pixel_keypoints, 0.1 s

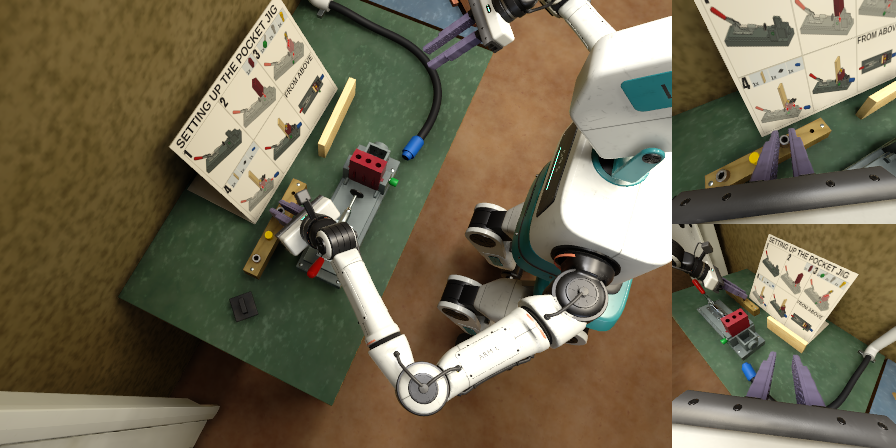R 208 -362 1139, -70 36 62, -19 -93 32, 29. L -127 -33 1202, -50 -25 83, 71 -66 23, 18. Base. Camera 2015, 0 -32 -95

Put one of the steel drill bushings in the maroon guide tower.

R643199500 L467489477447466477439475480 B500500500
